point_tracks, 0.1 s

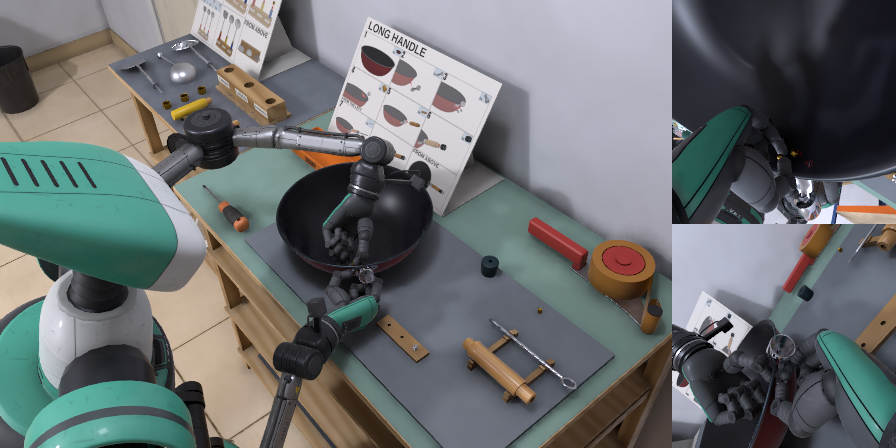R 34 86 1183, -5 -66 75, 99 7 13, 0, tips 18 35 106, 19 53 108, 7 44 64, -10 43 57, -22 41 53. L 31 85 1182, -2 91 -42, 51 -35 -78, 0, tips 18 -37 105, 19 -54 108, 6 -44 63, -10 -43 56, -22 -41 51. Base. Camera 952, -8 -73 -68
0: (359.0, 320.8, 1.093)
1: (348.3, 269.6, 1.182)
2: (359.0, 270.3, 1.184)
3: (0.018, 0.035, 0.106)
4: (0.019, 0.053, 0.108)
5: (0.007, 0.044, 0.064)
6: (-0.010, 0.043, 0.057)
7: (-0.022, 0.041, 0.053)
10: (352.7, 210.6, 1.233)
11: (354.8, 268.0, 1.174)
12: (349.0, 271.2, 1.190)
13: (0.018, -0.037, 0.105)
14: (0.019, -0.054, 0.108)
15: (0.006, -0.044, 0.063)
16: (-0.010, -0.043, 0.056)
17: (-0.022, -0.041, 0.051)
base: (0.000, 0.000, 0.000)

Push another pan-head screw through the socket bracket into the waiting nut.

0: (358.8, 319.8, 1.094)
1: (348.0, 268.8, 1.182)
2: (358.8, 269.5, 1.185)
3: (0.019, 0.039, 0.105)
4: (0.020, 0.049, 0.105)
10: (352.6, 211.3, 1.231)
11: (354.6, 268.7, 1.172)
12: (348.7, 272.0, 1.188)
13: (0.018, -0.040, 0.104)
14: (0.020, -0.048, 0.105)
17: (-0.021, -0.041, 0.052)
